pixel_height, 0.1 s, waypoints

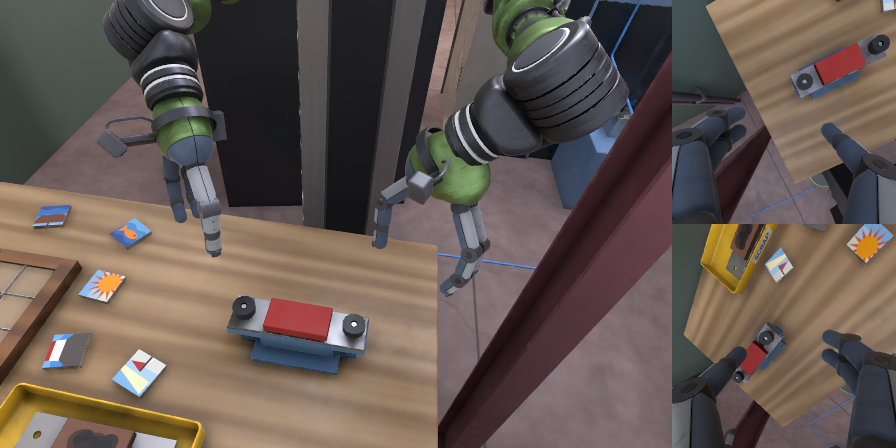R -154 390 357, 4 94 -33, -52 30 80, 84, tips 0 -51 146, 12 50 147, -12 50 147. L 109 393 315, -16 94 -29, -76 7 65, 84, tips 0 51 145, 12 -50 147, -12 -50 147. Base. Camera 558, 3 73 68, 100 -4 0

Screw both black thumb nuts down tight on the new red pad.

R193219173497500500502t500499500i500501500m500501500 L424252172495500502502t500501500i500499500m500499500 B500500500
